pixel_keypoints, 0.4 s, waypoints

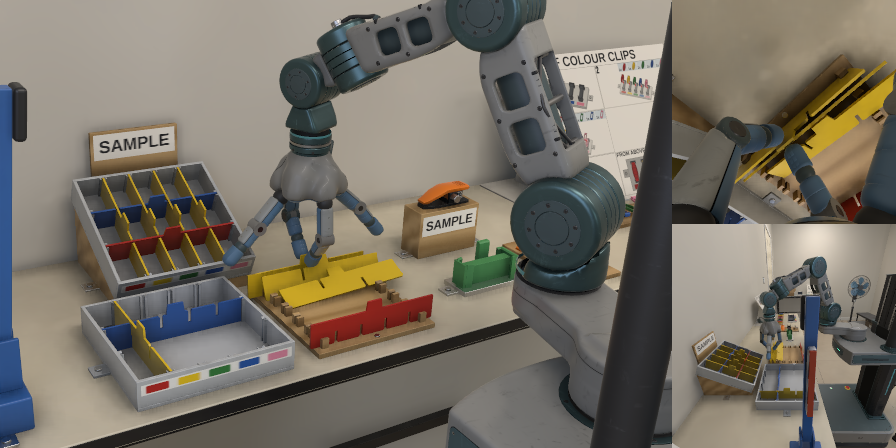R -44 42 1380, -5 92 39, 52 35 -77, 9, tips 0 -14 157, 124 0 138, 0 14 157, -124 0 138. Camera 636, 5 -92 -39

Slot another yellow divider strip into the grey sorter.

R472427500467537497473545502t500505500i499500500m500495500r501500501
